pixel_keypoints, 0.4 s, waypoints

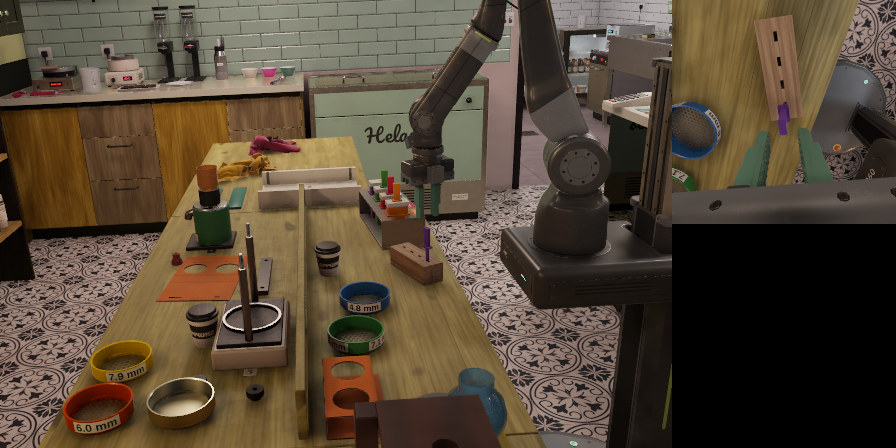R 207 -28 1488, 4 94 34, 92 -17 36, 27. Base. Camera 657, -4 -94 -34

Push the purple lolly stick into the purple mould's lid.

R590436512581515511598508513 B500500500
